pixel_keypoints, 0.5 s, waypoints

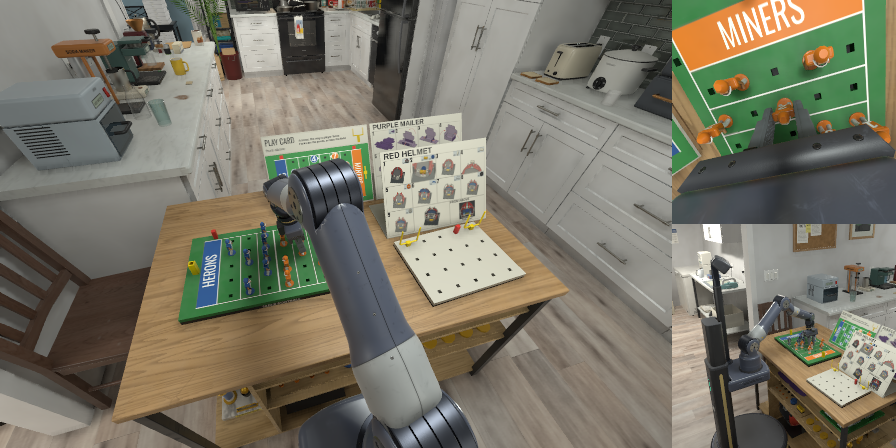R -111 65 883, 17 69 71, 24 67 -70, 29. Base. Head -14 44. Camera 726, 0 -72 -69

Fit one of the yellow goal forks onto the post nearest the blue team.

R454489497463518503466539491 B500500500
